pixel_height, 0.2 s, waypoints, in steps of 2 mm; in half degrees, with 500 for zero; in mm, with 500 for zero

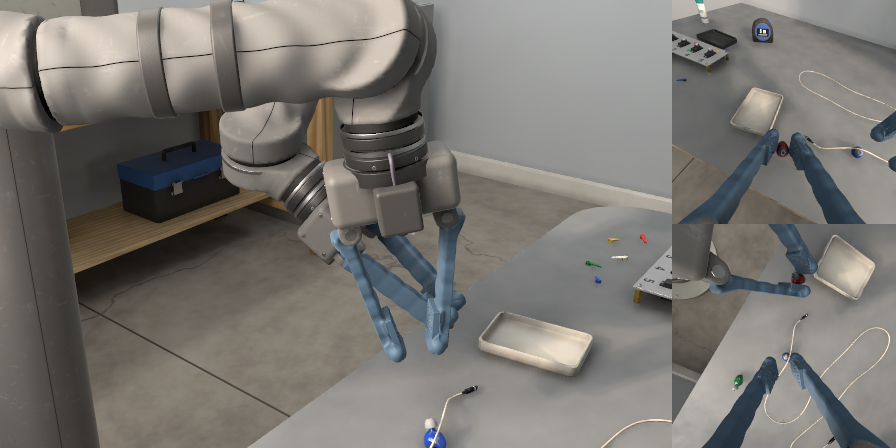R 67 335 547, 17 98 1, 98 -17 7, 18. L 109 375 663, 74 60 -30, -37 0 -93, 16. Camera 1251, 0 39 92, 100 0 0

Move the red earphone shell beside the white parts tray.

R438351444506531498500 L449305431500490500484
